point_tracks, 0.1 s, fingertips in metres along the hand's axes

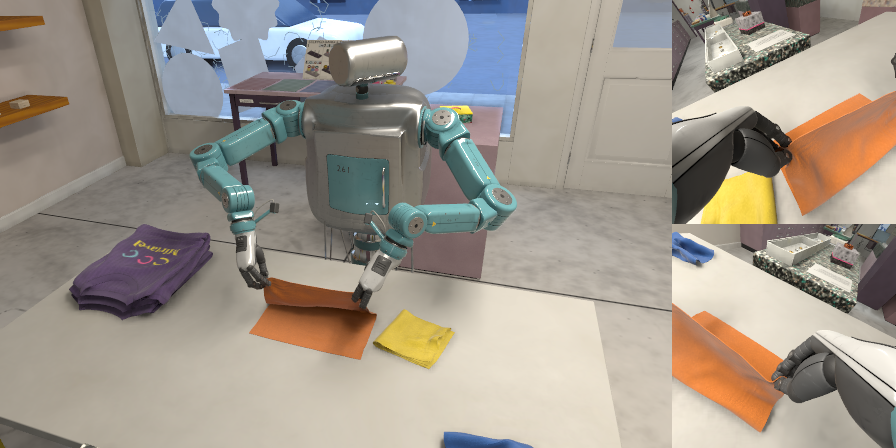R -179 146 1239, 42 75 51, -25 64 -73, 0, tips 13 46 122, 21 52 125, 4 53 125. L 60 176 1163, -25 65 72, 39 -61 69, 0, tips 15 -51 120, 24 -56 125, 3 -54 124. Base. Camera 1618, -4 -88 -48
0: (240.8, 246.1, 1.178)
1: (266.5, 277.3, 1.247)
2: (263.8, 282.9, 1.232)
3 thumb: (0.013, 0.046, 0.122)
4 index: (0.021, 0.052, 0.125)
5 middle: (0.004, 0.053, 0.125)
10: (375.1, 266.7, 1.077)
11: (361.2, 293.1, 1.170)
12: (358.3, 299.0, 1.156)
13 thumb: (0.015, -0.051, 0.120)
14 index: (0.024, -0.056, 0.125)
15 middle: (0.003, -0.054, 0.124)
base: (0.000, 0.000, 0.000)

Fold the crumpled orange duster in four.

0: (237.7, 256.0, 1.168)
1: (264.2, 286.1, 1.238)
2: (261.5, 292.0, 1.224)
3 thumb: (0.019, 0.072, 0.107)
4 index: (0.019, 0.032, 0.115)
5 middle: (0.005, 0.043, 0.120)
10: (372.5, 277.6, 1.067)
11: (359.6, 302.7, 1.161)
12: (356.5, 308.9, 1.148)
13 thumb: (0.019, -0.070, 0.108)
14 index: (0.019, -0.034, 0.114)
15 middle: (0.005, -0.045, 0.120)
